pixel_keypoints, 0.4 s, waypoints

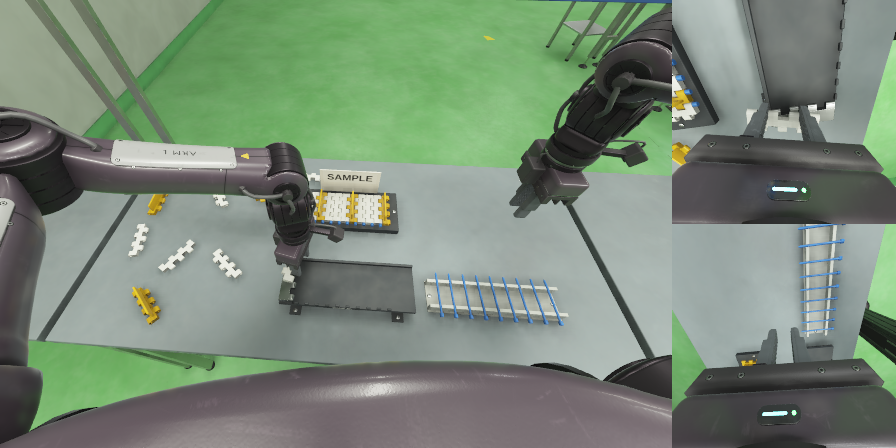R 366 -35 529, 0 57 82, -9 82 -57, 19. L -85 90 638, -1 59 81, -29 77 -57, 44. Base. Camera 665, 0 -56 -83

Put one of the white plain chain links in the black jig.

R723405500 L472537472474595477478562473
